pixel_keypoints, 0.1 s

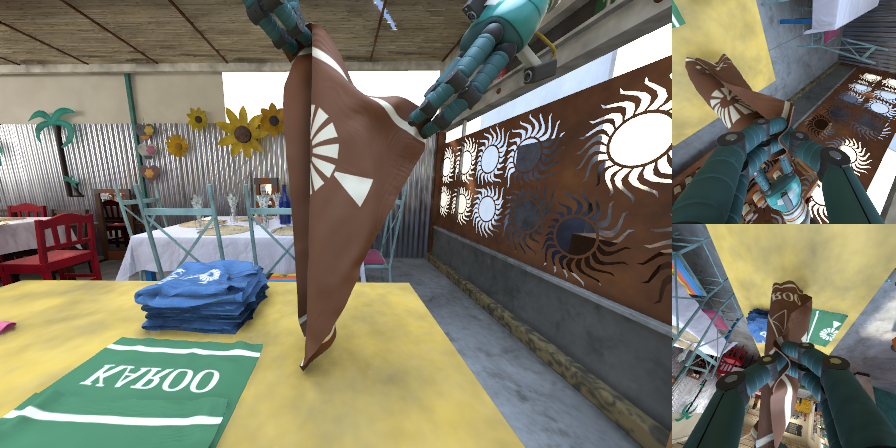R 113 -133 285, -60 73 33, 2 43 -90, 0, tips 0 -4 146, 12 5 148, -12 4 147. L -50 -241 284, 48 58 66, 22 -81 55, 0, tips 0 3 146, 12 -5 147, -12 -5 148. Base. Head 0 10. Camera 1098, 0 -98 -17

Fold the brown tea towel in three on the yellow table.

R673159465592322501598323503t500527483i500477487m500481489 L391081499461216507457222504t500474483i500521489m500523487 B500500500
